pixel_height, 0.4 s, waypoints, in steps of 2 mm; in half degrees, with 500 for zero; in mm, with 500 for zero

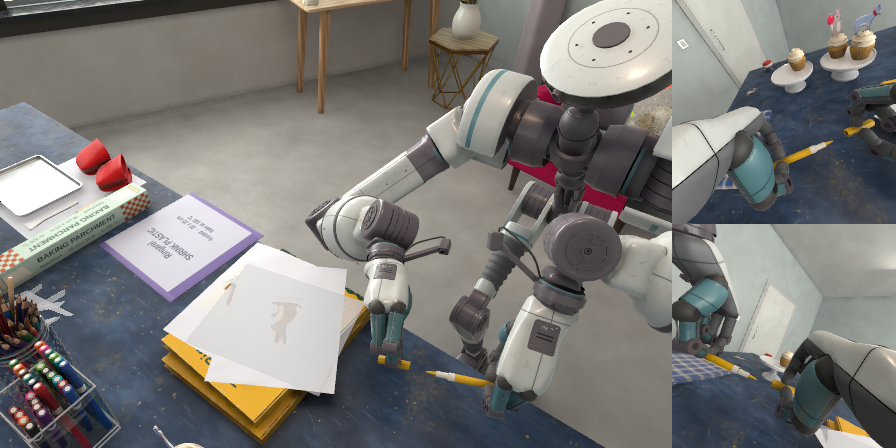R 92 646 416, 1 73 -68, -28 -65 -70, 0, tips 24 44 134, 28 67 136, 9 56 78. L 235 646 378, -14 98 14, 29 -10 95, 0, tips 25 -46 132, 27 -71 134, 9 -56 78. Camera 1653, 0 65 76, 100 -1 0

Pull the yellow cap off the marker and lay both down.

R393377486533503490500t502511493i502489493m500500500 L488399486500500500500t500497499i501505497m500500500
